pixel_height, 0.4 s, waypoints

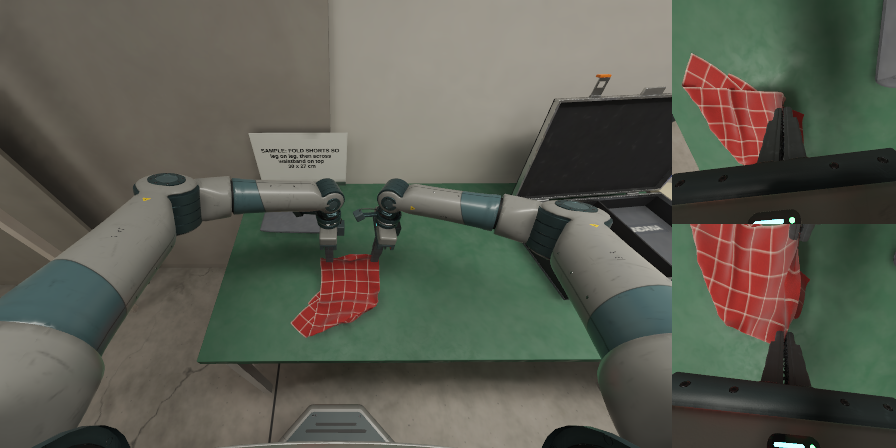R 126 701 468, -9 99 -6, 1 6 100, 3. L -21 702 467, 0 100 -6, 1 6 100, 2. Base. Head 0 49. Camera 807, 0 75 66, 100 0 0

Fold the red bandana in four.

R380260081500500503497 L337261080501500499498 B500500500
